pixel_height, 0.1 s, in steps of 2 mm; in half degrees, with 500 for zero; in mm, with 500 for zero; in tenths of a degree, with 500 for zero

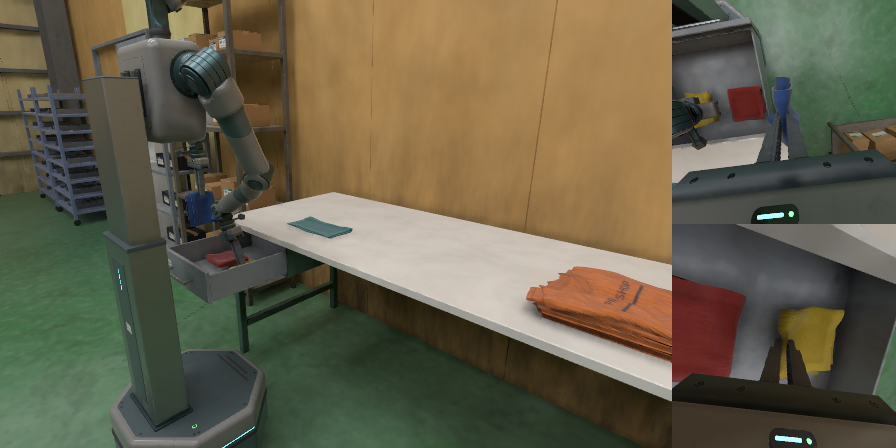R -418 683 1619, 30 94 -14, 66 -31 -69, 10. L -642 409 1843, 0 100 0, -70 0 71, 10. Base. Camera 1356, 0 30 96, 100 1 0

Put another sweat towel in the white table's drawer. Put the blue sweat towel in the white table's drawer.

R241262336501501503495 L200191474500500500496
